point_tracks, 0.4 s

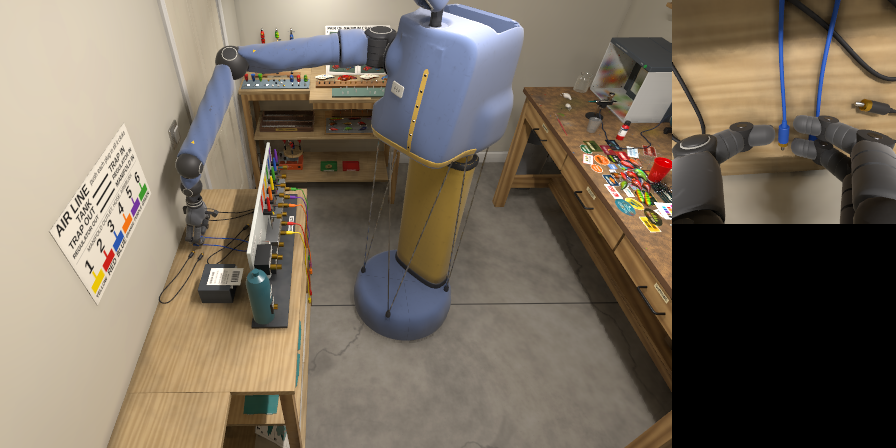R -544 51 1717, -9 71 70, -15 68 -71, 19, tips 0 -22 158, 15 20 159, -15 20 160. Base. Camera 2076, 0 -73 -69
0: (196.0, 214.2, 1.633)
1: (202.0, 232.3, 1.731)
2: (198.4, 239.1, 1.703)
3: (0.000, -0.022, 0.158)
4: (0.015, 0.020, 0.159)
5: (-0.015, 0.020, 0.160)
base: (0.000, 0.000, 0.000)

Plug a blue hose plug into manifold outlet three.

0: (198.6, 211.4, 1.651)
1: (204.1, 229.5, 1.749)
2: (201.0, 236.6, 1.719)
4: (0.015, 0.021, 0.160)
5: (-0.015, 0.021, 0.160)
